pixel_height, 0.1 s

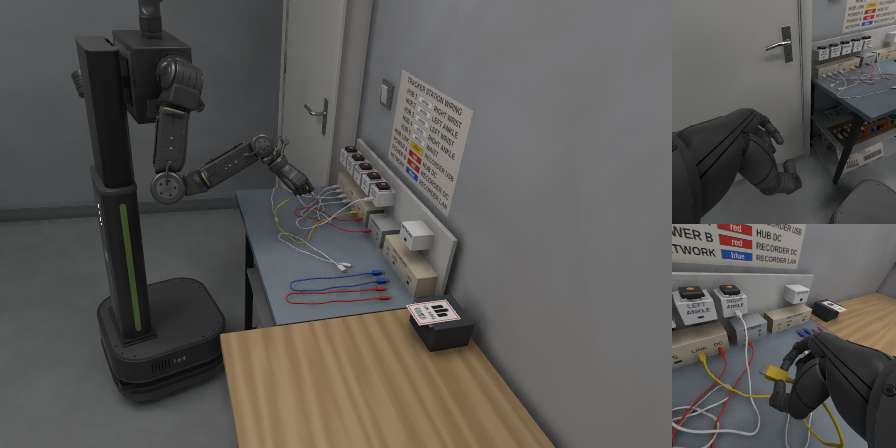R -30 692 1400, 33 87 38, 76 0 -65, 6, tips 15 25 91, 17 49 92, 6 39 52, -9 36 47, -19 35 43. L -517 663 1967, 16 85 -50, -95 0 -31, 15, tips 14 -20 90, 14 -58 91, 6 -37 62, -8 -34 56, -18 -33 50. Base. Camera 843, 5 49 87, 100 -10 0

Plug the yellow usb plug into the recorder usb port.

R304191151500500500494t501512495i500488492m500500500r500500499l500500500 L192112180500500500500t500500500i500499501m500500499r500500500l500500500 B486445499
